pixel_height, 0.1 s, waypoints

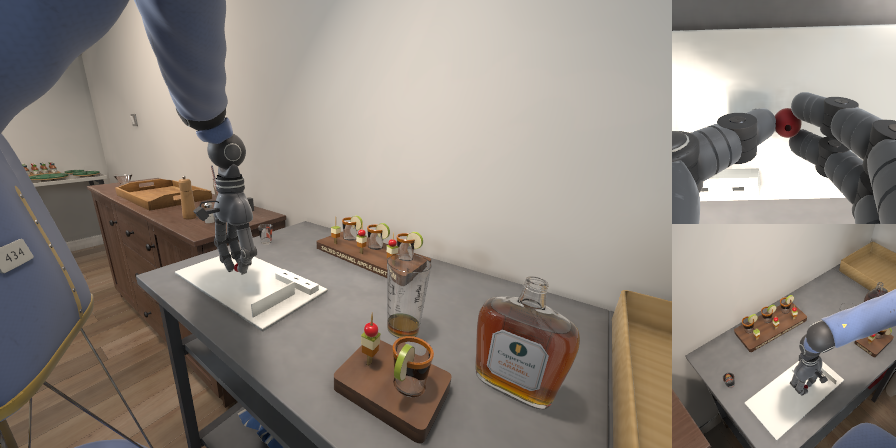R -231 326 668, 0 100 1, -71 0 70, 10, tips 0 -17 176, 15 15 178, -15 15 178. Base. Camera 401, 0 32 95, 100 -1 0

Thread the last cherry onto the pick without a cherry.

R262246096499500500490t500505498i500496499m500497499 B500500500
